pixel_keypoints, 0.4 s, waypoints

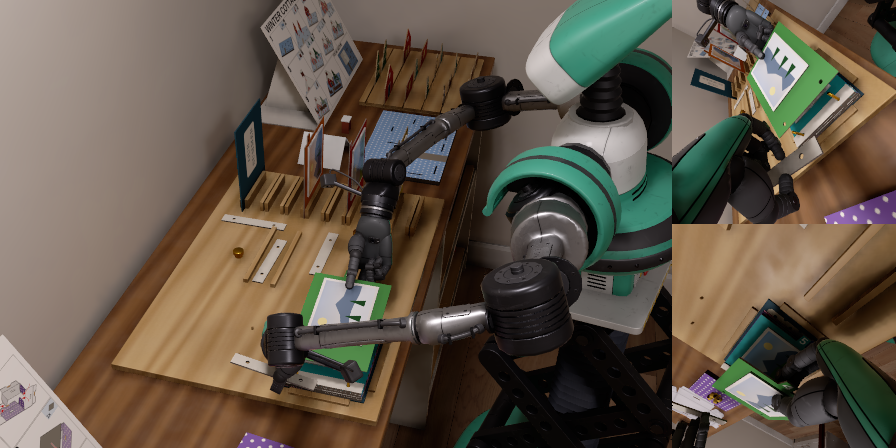R 25 109 1531, -27 68 -68, 3 72 70, 1, tips 14 39 124, 23 55 125, 6 54 125, -10 43 56, -22 41 51. L -84 241 1372, -30 71 63, -26 58 -77, 9, tips 17 -30 106, 18 -63 108, 6 -45 65, -10 -42 58, -22 -41 53. Base. Camera 1923, 0 -80 -60

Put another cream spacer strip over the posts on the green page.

R526528502509594503509603501t501512496i499494498m499494498r500499500l500500500 L466653500443733501449718499t500499499i501504498m500500500r500500500l500500500 B500500500
